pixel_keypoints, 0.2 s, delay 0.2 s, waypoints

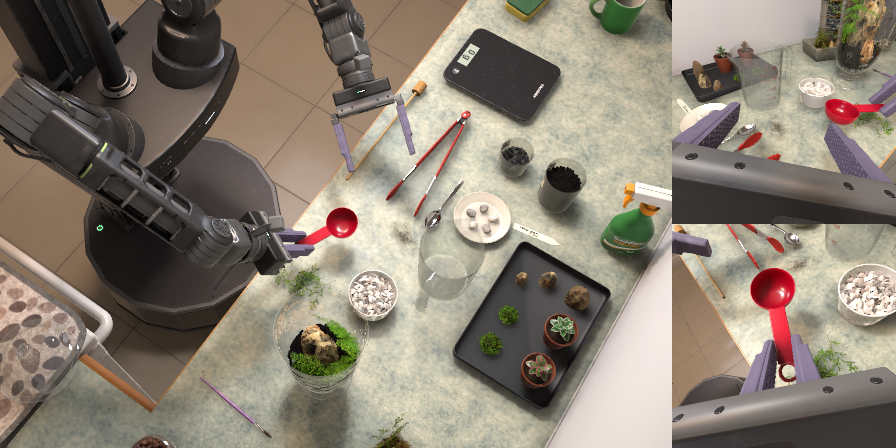R -64 37 1510, 56 3 83, 49 79 -36, 21. L 87 -129 1528, 28 96 -3, -96 28 10, 110. Camera 2375, -1 -42 -91

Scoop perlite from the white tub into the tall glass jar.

R403522448440534452443549456 L520368489502470486568446494
